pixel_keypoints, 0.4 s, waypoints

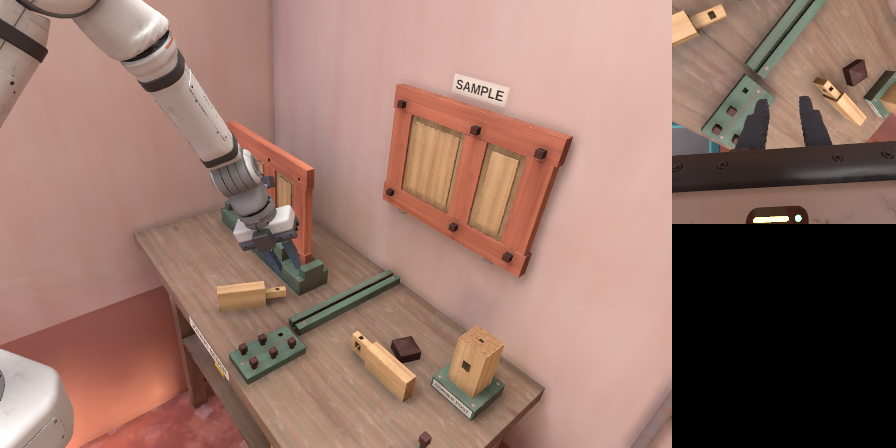R -98 80 864, 33 75 57, 94 -24 -22, 30. Base. Camera 1503, 5 -85 -52

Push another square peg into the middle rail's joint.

R430508476440572491463575481 B500500500
